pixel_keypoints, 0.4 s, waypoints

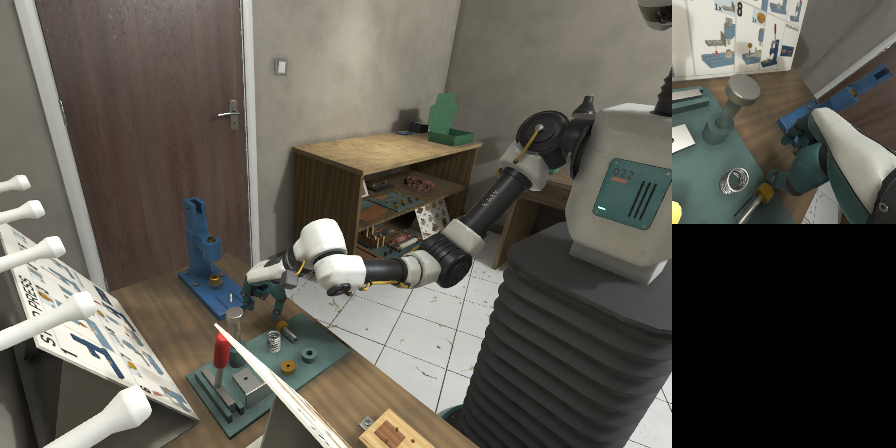R -156 180 748, -15 87 46, -94 -28 21, 25, tips 15 19 125, 15 74 126, 6 43 74, -10 40 66, -22 39 59. Base. Camera 559, 7 -90 -42

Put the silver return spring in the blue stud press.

R431590396447651439426646431t500500500m500500500r500500500l500500499 B500500500
